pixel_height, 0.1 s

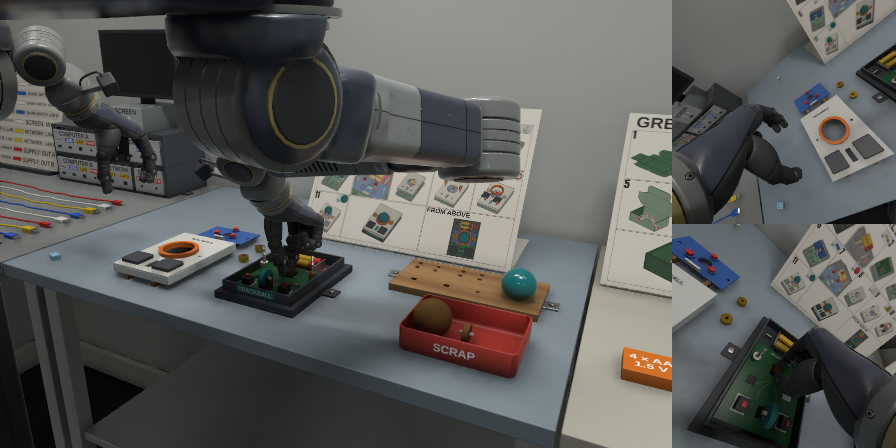R -77 350 830, 0 100 0, 48 0 88, 2, tips 15 34 124, 16 58 125, 7 43 71, -10 40 63, -21 39 57. L -358 230 918, 0 100 0, -47 0 -88, 69, tips 15 -5 124, 24 -88 126, 6 -89 126, -10 -40 66, -21 -39 60. Base. Camera 382, 0 32 95, 100 0 0

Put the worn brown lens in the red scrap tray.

R287257044500500500498t501511496i502490496m500500498r500500498l501500498 L127179152500500500501t500500500i500500500m500500500r500500499l500500500 B500500500
